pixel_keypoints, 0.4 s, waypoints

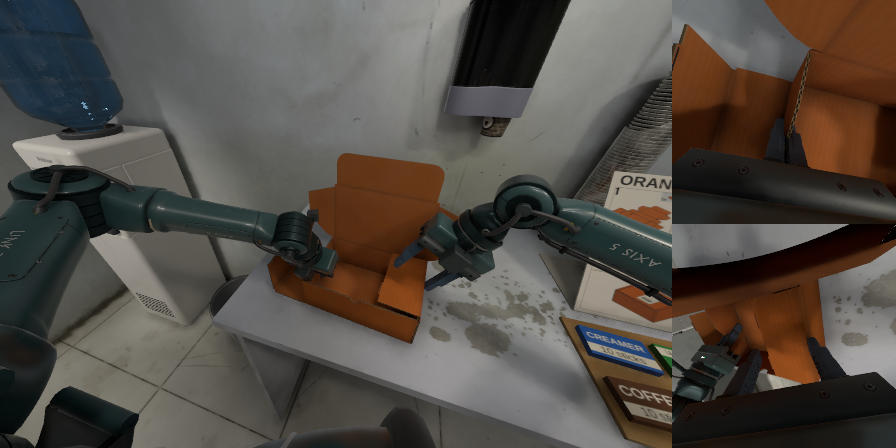R 154 94 435, -45 60 66, 80 60 0, 64. L -37 119 560, 17 49 85, 92 22 -32, 2. Base. Head 15 35. Camera 439, 0 -82 -58

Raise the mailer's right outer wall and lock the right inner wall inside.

R633535525568567518595597520 L471550520486576518481574514 B500500500
